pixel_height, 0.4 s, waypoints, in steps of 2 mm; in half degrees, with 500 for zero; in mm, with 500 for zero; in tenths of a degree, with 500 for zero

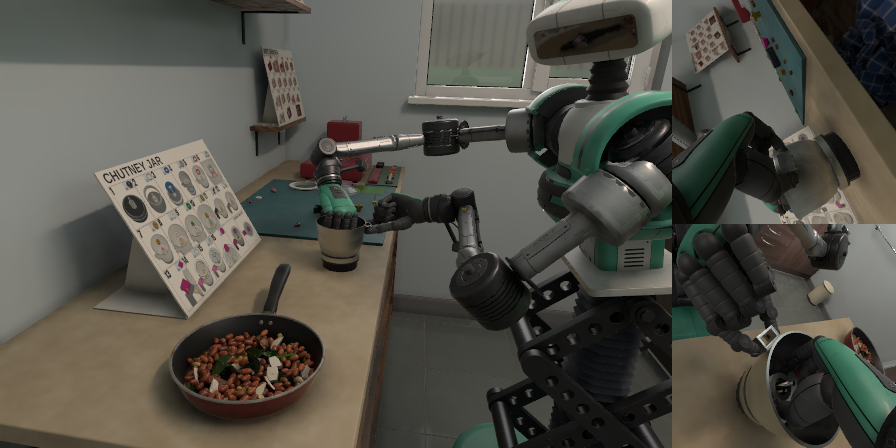R 21 387 1016, -8 100 -3, 47 1 -88, 18, tips 14 24 124, 17 68 125, 7 46 62, -11 44 55, -22 42 51. L 89 353 1033, -92 31 -24, 25 -1 -97, 12, tips 15 -27 124, 15 -64 125, 7 -45 63, -10 -43 56, -22 -41 51. Base. Camera 1244, 1 32 95, 100 -3 0

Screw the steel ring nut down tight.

R340242428500517500485t510537484i504466486m500500500r500500500l501499501 L369227446500500500488t507463483i507534484m500500500r500500500l500500500 B500500500
